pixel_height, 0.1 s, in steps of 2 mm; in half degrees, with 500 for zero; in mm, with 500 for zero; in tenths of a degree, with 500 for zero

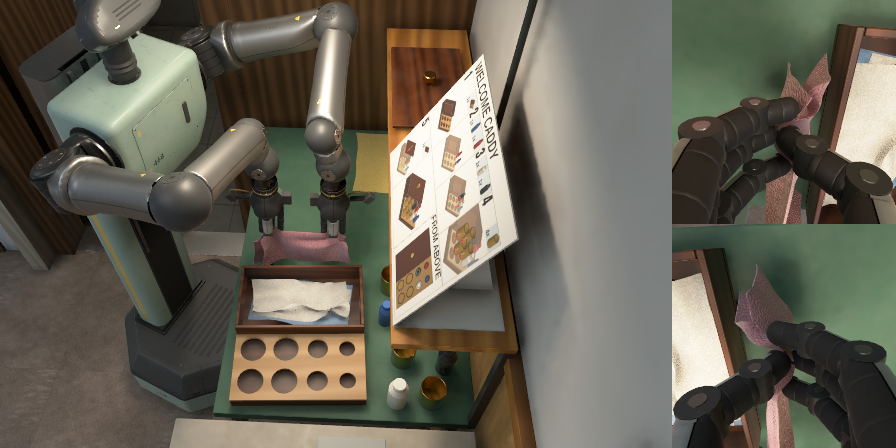R -163 1124 878, 0 100 2, 1 -2 100, 0, tips 0 -5 143, 23 -1 143, 0 12 148, -23 4 144. L -9 1127 874, -1 100 1, 0 1 -100, 0, tips 0 4 143, 23 0 142, 0 -12 148, -23 0 144. Base. Camera 2065, 0 78 62, 100 0 0

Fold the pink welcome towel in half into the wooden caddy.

R270229470t500513493i500499500m500486495r500497499 L333231468t500487493i500500500m500514495r500502498 B500500500
